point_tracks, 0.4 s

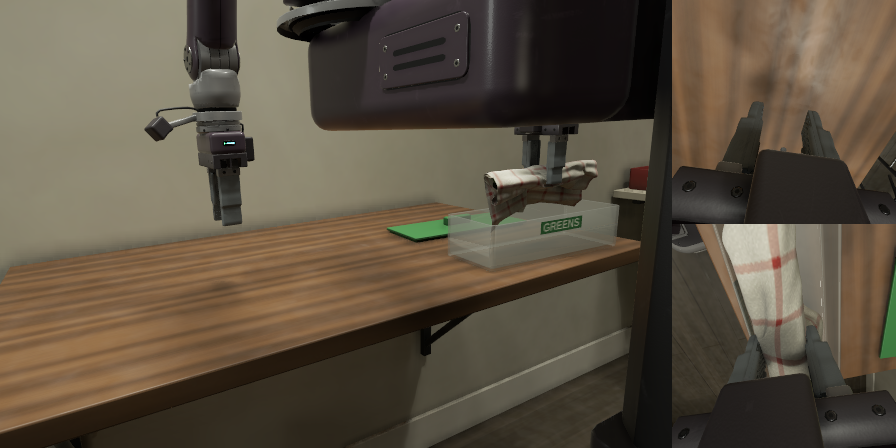R 372 -87 813, 4 97 23, -42 -19 89, 40. L -166 -15 685, 4 98 22, 48 17 -86, 40. Base. Camera 250, -4 -98 -22
0: (545.5, 106.1, 0.785)
1: (555.4, 176.3, 0.786)
2: (527.8, 173.1, 0.839)
10: (218.4, 133.0, 0.659)
11: (231.6, 216.5, 0.659)
12: (221.0, 210.4, 0.711)
base: (0.000, 0.000, 0.000)

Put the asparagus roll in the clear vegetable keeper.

0: (546.6, 137.9, 0.792)
1: (555.3, 207.2, 0.795)
2: (530.2, 202.5, 0.844)
10: (218.4, 133.1, 0.659)
11: (231.7, 216.5, 0.659)
12: (221.1, 210.4, 0.711)
